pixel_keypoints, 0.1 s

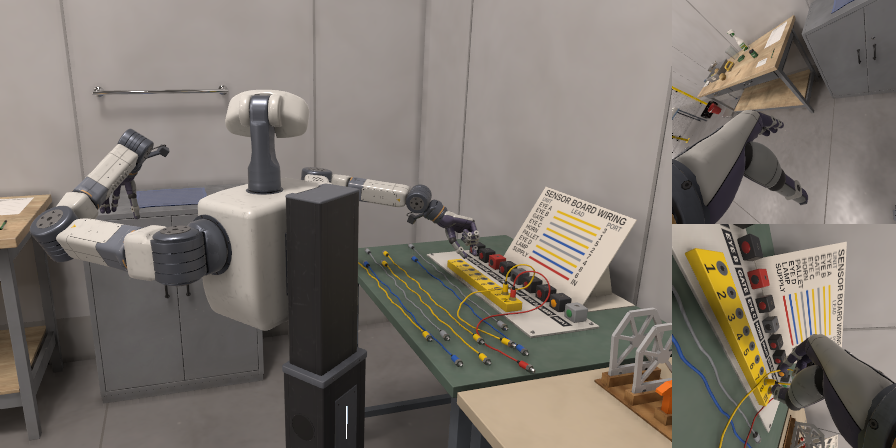R 399 87 1734, 33 90 -29, 88 -18 44, 12, tips 15 28 124, 15 66 125, 6 44 74, -10 40 66, -21 39 60. L -592 -35 1613, 0 96 29, 80 17 -57, 96, tips 15 12 123, 21 -106 124, 4 -106 125, -13 -107 122, -28 -104 102. Base. Camera 710, 0 -96 -29

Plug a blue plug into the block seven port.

R607477501613535510624531511t500500500i500500500m500500500r500500499l500500500 L284417500 B500500500
